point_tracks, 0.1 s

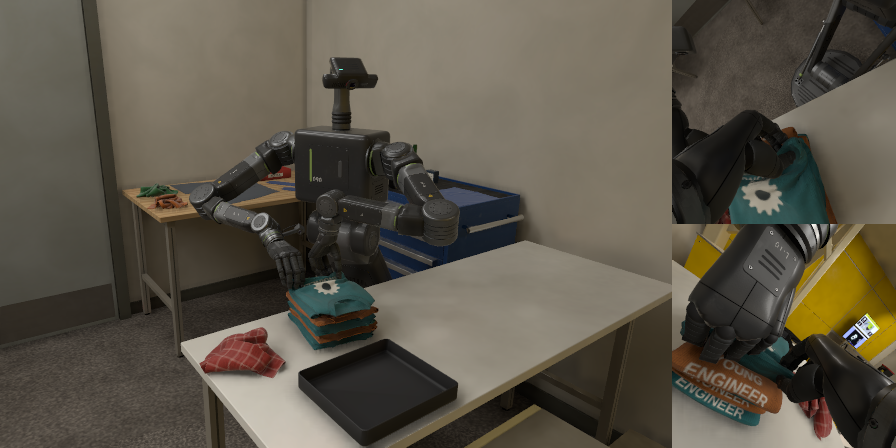R -109 169 1414, 23 96 -15, 44 -25 -86, 3, tips 15 43 122, 21 61 125, 4 61 125, -13 57 122, -27 58 110. L -1 153 1472, 34 94 -8, 63 -29 -72, 3, tips 20 -40 123, 20 -59 126, 4 -57 125, -13 -53 122, -27 -54 109. Base. Camera 1482, 2 -96 -29
0: (286.9, 241.7, 1.432)
1: (294.7, 283.5, 1.424)
2: (297.8, 282.4, 1.404)
3: (0.015, 0.043, 0.122)
4: (0.021, 0.061, 0.125)
5: (0.004, 0.061, 0.125)
6: (-0.013, 0.057, 0.122)
7: (-0.027, 0.058, 0.110)
10: (320.8, 236.7, 1.481)
11: (337.2, 274.4, 1.464)
12: (332.2, 276.0, 1.480)
13: (0.020, -0.040, 0.123)
14: (0.020, -0.059, 0.126)
15: (0.004, -0.057, 0.125)
16: (-0.013, -0.053, 0.122)
17: (-0.027, -0.054, 0.109)
base: (0.000, 0.000, 0.000)

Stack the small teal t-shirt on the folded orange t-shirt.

0: (287.6, 241.1, 1.426)
1: (294.8, 283.1, 1.422)
2: (297.5, 282.4, 1.404)
3: (0.017, 0.055, 0.118)
4: (0.021, 0.051, 0.122)
5: (0.004, 0.056, 0.124)
6: (-0.013, 0.057, 0.121)
7: (-0.027, 0.059, 0.110)
10: (322.0, 236.1, 1.478)
11: (336.6, 274.6, 1.466)
12: (332.2, 275.7, 1.480)
13: (0.016, -0.038, 0.123)
14: (0.021, -0.057, 0.125)
15: (0.004, -0.059, 0.125)
16: (-0.013, -0.059, 0.122)
17: (-0.027, -0.060, 0.109)
